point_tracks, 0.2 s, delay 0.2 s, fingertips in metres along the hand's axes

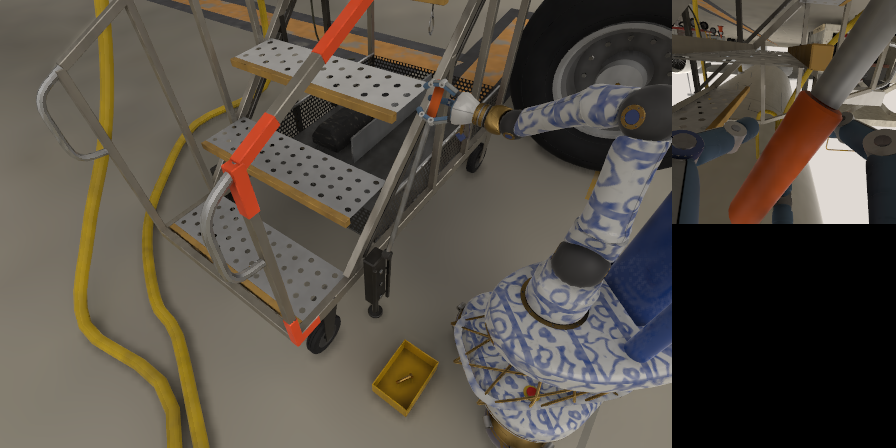R 261 -358 1065, -77 -43 47, -60 26 -76, 54, tips 0 -33 146, 32 16 146, -32 16 147. Camera 1483, -8 -67 -74
0: (465.9, 109.3, 1.009)
1: (431.7, 97.4, 1.093)
2: (420.9, 97.5, 1.037)
3 thumb: (0.000, -0.033, 0.146)
4 index: (0.032, 0.016, 0.146)
5 middle: (-0.032, 0.016, 0.147)

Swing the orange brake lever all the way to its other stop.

0: (468.2, 109.9, 1.007)
1: (434.6, 97.9, 1.096)
2: (422.1, 98.0, 1.030)
3 thumb: (0.000, -0.043, 0.146)
4 index: (0.038, 0.021, 0.146)
5 middle: (-0.038, 0.021, 0.147)
